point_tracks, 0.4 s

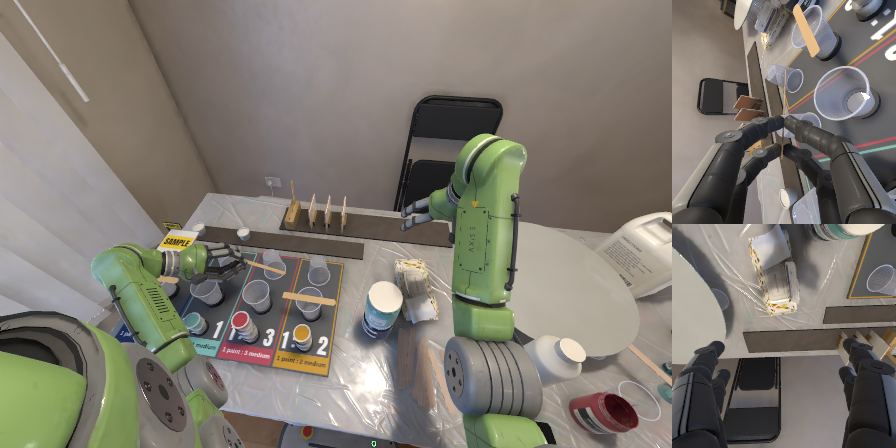R 243 0 628, 3 36 93, -99 -12 8, 126, tips 18 -74 147, 18 74 147, -18 74 147, -18 -74 147. L -268 105 712, 73 8 68, -31 92 23, 0, tips 18 6 146, 18 -7 146, -18 -9 147, -18 6 147. Base. Camera 776, 0 -66 -75
0: (453.9, 201.5, 0.516)
1: (465.0, 226.6, 0.622)
2: (404.0, 219.7, 0.633)
3: (0.018, -0.074, 0.147)
4: (0.018, 0.074, 0.147)
5: (-0.018, 0.074, 0.147)
6: (-0.018, -0.074, 0.147)
10: (190.3, 262.0, 0.631)
11: (237.7, 264.1, 0.714)
12: (239.3, 257.7, 0.710)
13: (0.018, 0.006, 0.146)
14: (0.018, -0.007, 0.146)
15: (-0.018, -0.009, 0.147)
16: (-0.018, 0.006, 0.147)
base: (0.000, 0.000, 0.000)

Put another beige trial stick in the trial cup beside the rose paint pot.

0: (454.0, 201.5, 0.516)
1: (465.1, 226.6, 0.622)
2: (404.1, 219.7, 0.633)
10: (180.5, 286.7, 0.635)
11: (231.2, 286.4, 0.704)
12: (231.8, 279.4, 0.702)
13: (0.018, 0.004, 0.145)
14: (0.018, -0.003, 0.144)
15: (-0.018, -0.003, 0.144)
16: (-0.018, 0.000, 0.144)
